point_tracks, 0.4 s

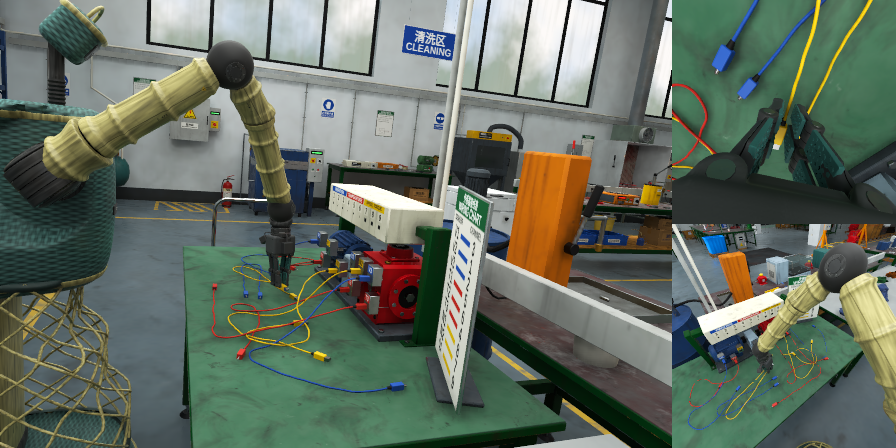R -181 181 1527, -4 99 11, 79 -4 61, 13. Base. Camera 533, 10 -98 -18
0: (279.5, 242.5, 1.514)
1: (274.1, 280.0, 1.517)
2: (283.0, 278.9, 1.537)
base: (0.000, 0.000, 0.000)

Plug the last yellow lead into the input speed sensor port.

0: (288.4, 221.3, 1.542)
1: (287.5, 258.1, 1.552)
2: (289.9, 256.8, 1.571)
